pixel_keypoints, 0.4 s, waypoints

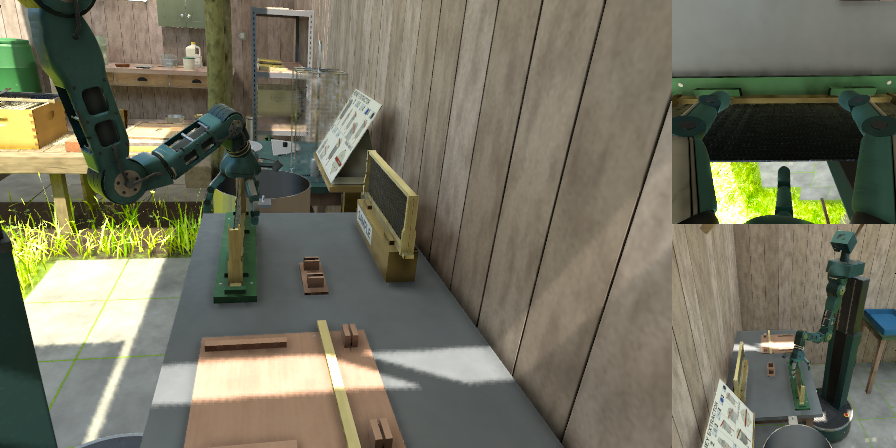R -247 -39 1203, -10 92 37, -36 31 -88, 138, tips 0 -76 153, 67 39 153, -68 39 153. Base. Camera 554, 5 -92 -38

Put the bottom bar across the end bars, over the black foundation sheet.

R407373463418436456391456474t500511499i486492500m516491499 B500500500
